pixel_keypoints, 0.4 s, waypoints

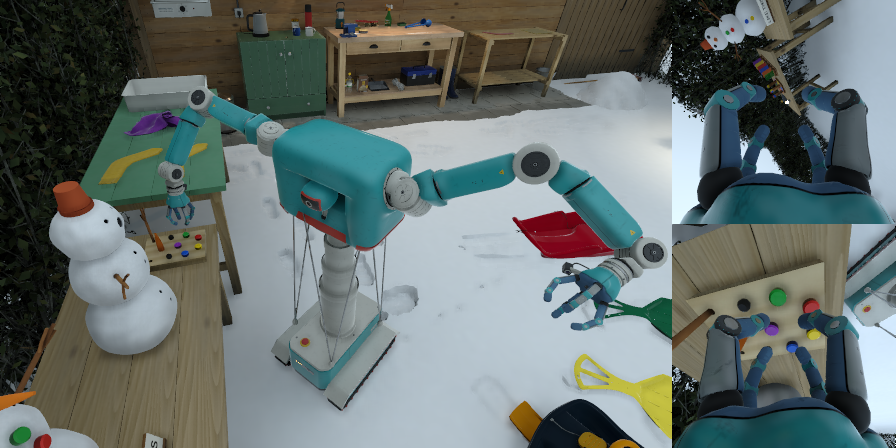R -626 -17 1456, -3 84 54, 74 39 -56, 45, tips 0 -30 123, 29 0 123, 0 29 123, -29 0 123. L 484 186 762, -82 57 -6, 21 40 89, 56, tips 0 34 123, 34 0 123, 0 -35 123, -35 0 123. Base. Camera 1028, 1 -78 -62

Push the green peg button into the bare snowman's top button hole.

R341468525344497531353509529t500500500i500500500m500500500r500500500 L767580500718632503731622496t500499500i500500500m500500500r499500500 B500500500
